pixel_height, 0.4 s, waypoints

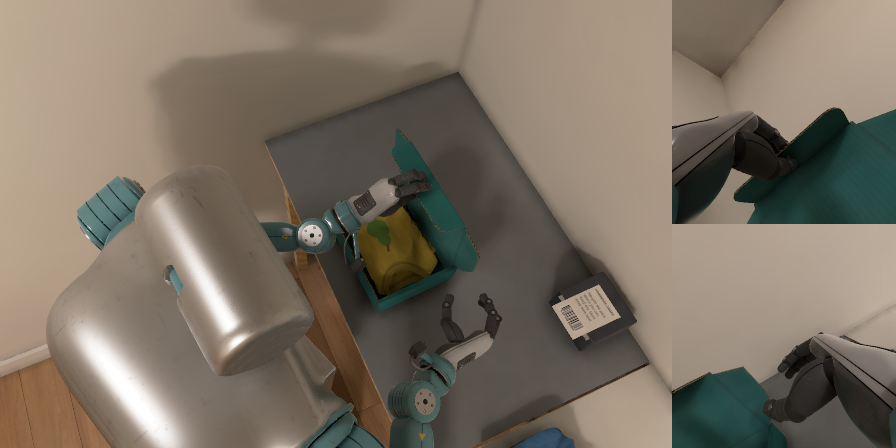R 243 1072 356, 5 26 97, 100 0 -5, 45, tips 15 16 124, 21 76 125, 4 77 125. L 163 1002 558, 87 28 42, -25 96 -12, 0, tips 16 -42 124, 21 -55 125, 4 -55 126. Base. Camera 1254, 0 90 43, 100 0 0

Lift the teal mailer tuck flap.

R466300182500500500499t500500500m500500500 L421190236505500488500t501492497i499508497m501511494 B500500500
